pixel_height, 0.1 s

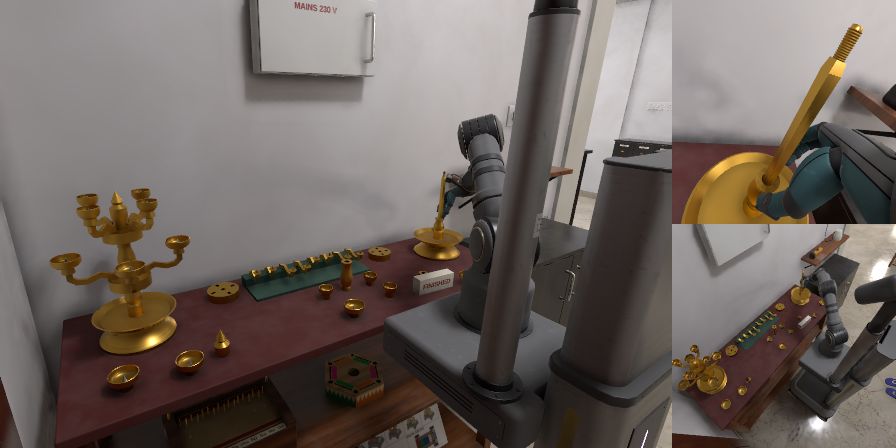R 362 376 1257, -38 92 4, 8 -1 100, 44, tips 12 11 104, 20 67 105, 5 67 105. Base. Camera 523, 0 32 95, 100 -1 0

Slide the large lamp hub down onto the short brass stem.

R447210153500499500510t500492500i500508500m500508500 B500500500
